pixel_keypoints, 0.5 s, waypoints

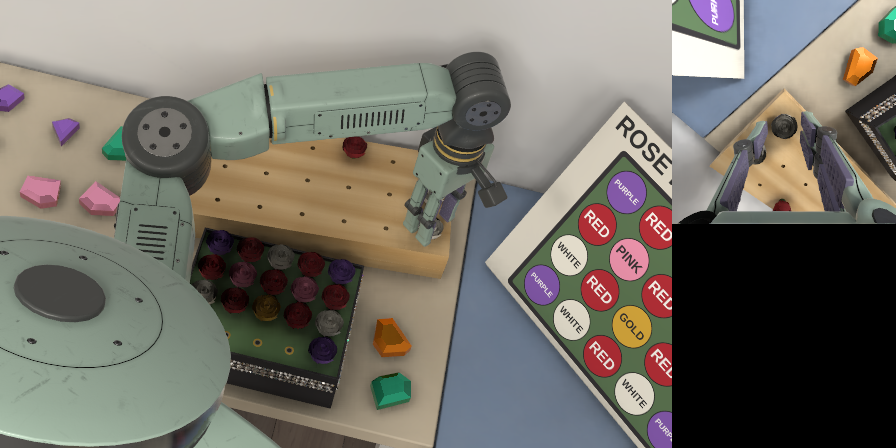R 131 -9 1496, -13 59 79, -77 44 -46, 42. Base. Camera 1261, 13 -59 -79

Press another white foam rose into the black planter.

R613415508606488505582509511 B500500500
